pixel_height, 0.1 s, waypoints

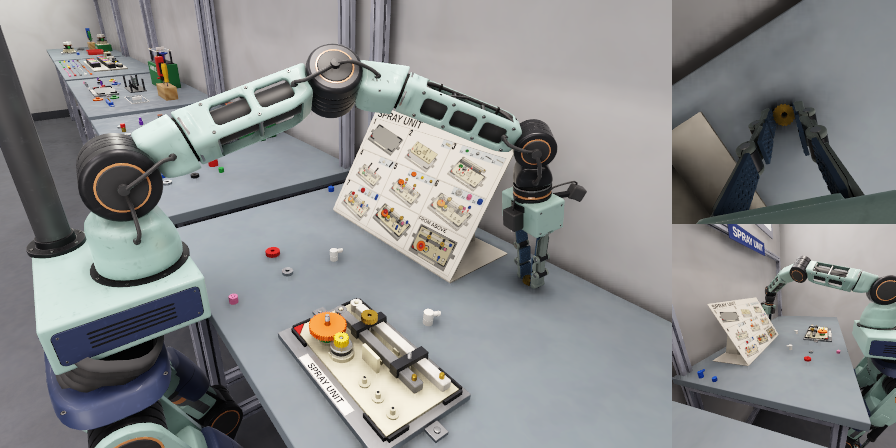R 386 497 717, 21 98 6, 32 -1 -95, 25. Base. Camera 525, -1 47 88, 100 1 0

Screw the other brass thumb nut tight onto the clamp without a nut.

R532261053500501500475 B500500500
